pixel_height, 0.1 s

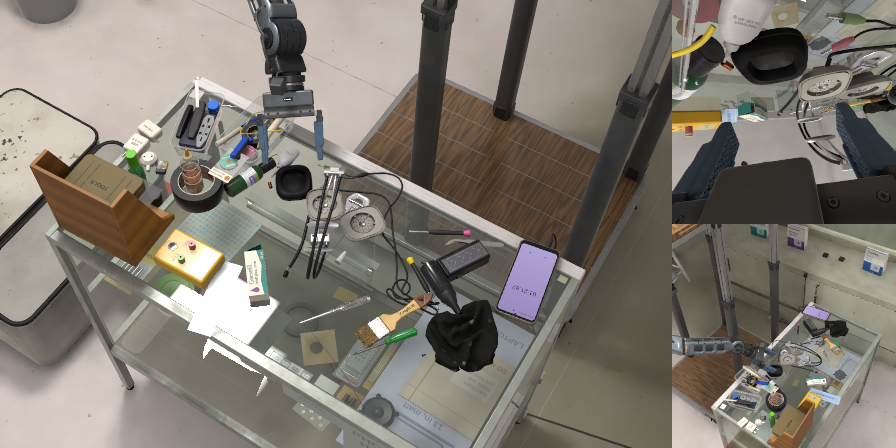R -105 1412 1076, 6 64 -76, 100 0 8, 94. Camera 1495, -1 84 55, 100 2 0

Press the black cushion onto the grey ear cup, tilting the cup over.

R292155083
